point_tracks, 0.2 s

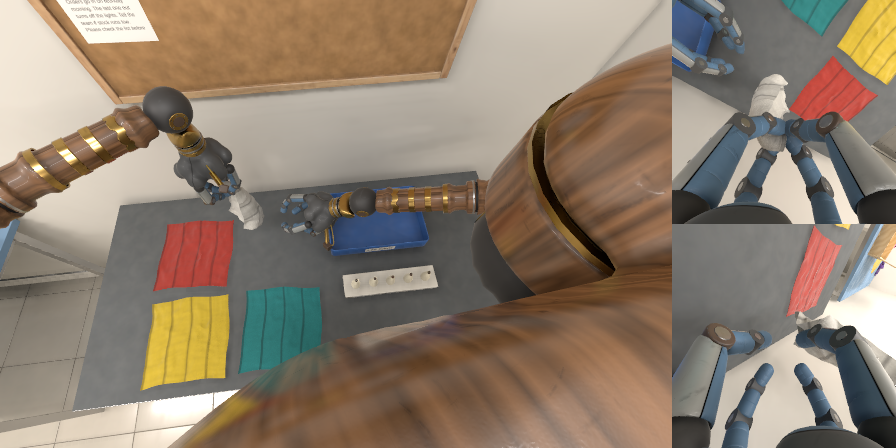R -148 -20 974, -80 14 59, -48 -74 -47, 50, tips 0 -35 178, 35 0 179, 0 35 179, -35 0 179. L -311 -90 800, 0 43 90, -10 90 -43, 3, tips 0 12 175, 11 3 175, -1 -11 175, -9 0 174. Base. Head -28 64. Camera 1861, 0 -43 -90
0: (318.1, 210.9, 0.904)
1: (296.3, 224.7, 0.991)
2: (284.7, 208.8, 0.958)
3: (0.000, -0.035, 0.178)
4: (0.035, 0.000, 0.179)
5: (0.000, 0.035, 0.179)
6: (-0.035, 0.000, 0.179)
10: (203.4, 163.0, 0.691)
11: (220.3, 193.7, 0.795)
12: (222.5, 186.5, 0.805)
13: (0.000, 0.012, 0.175)
14: (0.011, 0.003, 0.175)
15: (-0.001, -0.011, 0.175)
16: (-0.009, 0.000, 0.174)
base: (0.000, 0.000, 0.000)
head: (-0.480, 1.119)

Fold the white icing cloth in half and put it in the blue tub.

0: (318.7, 211.6, 0.906)
1: (295.1, 226.6, 0.985)
2: (284.2, 209.8, 0.954)
4: (0.034, 0.000, 0.179)
5: (0.000, 0.034, 0.179)
10: (199.3, 161.5, 0.675)
11: (216.9, 192.5, 0.779)
12: (219.7, 186.3, 0.787)
13: (0.000, 0.000, 0.167)
14: (-0.009, 0.000, 0.161)
15: (0.000, 0.010, 0.161)
16: (0.009, 0.000, 0.161)
